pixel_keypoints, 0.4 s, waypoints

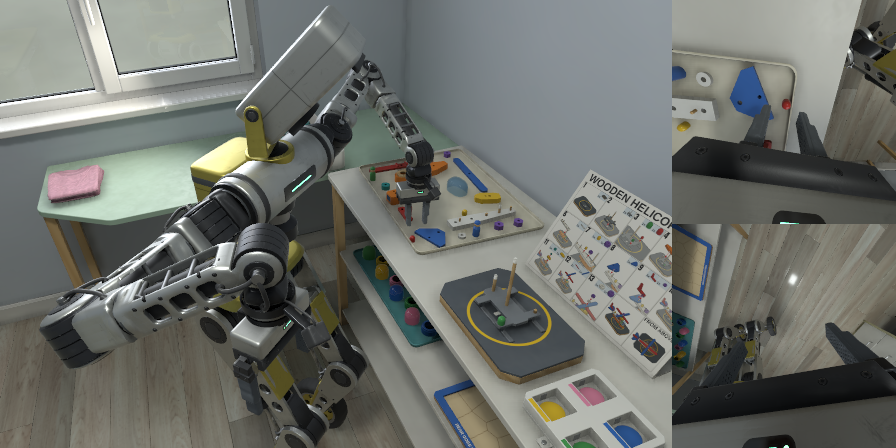R -78 209 721, 4 82 57, -49 51 -70, 110. L 231 -11 1471, 5 83 56, -99 13 -10, 37. Base. Camera 917, -4 -82 -57

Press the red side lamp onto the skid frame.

R434627500 L578437505566494504585489507 B500500500
